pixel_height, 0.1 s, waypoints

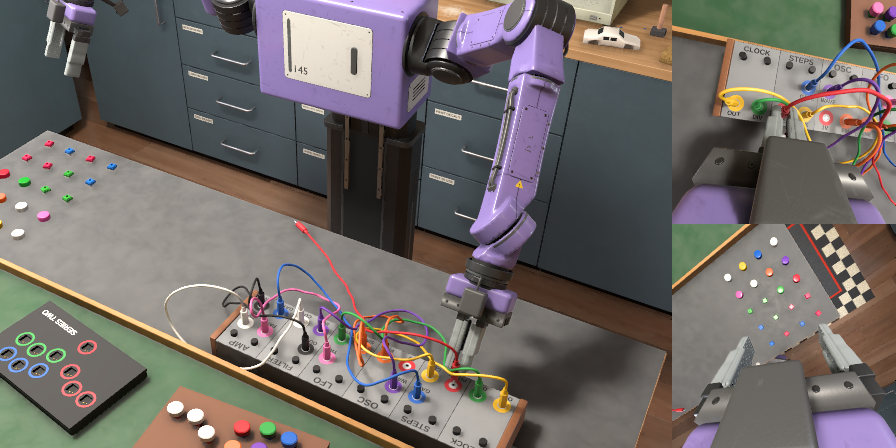R -551 731 1460, -34 90 -26, -60 0 80, 94. L 181 889 800, -29 82 -50, -87 0 50, 10. Base. Camera 972, 0 62 79, 100 0 0

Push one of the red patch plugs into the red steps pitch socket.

R062060241499499500500 L458362081500500500490 B500500500
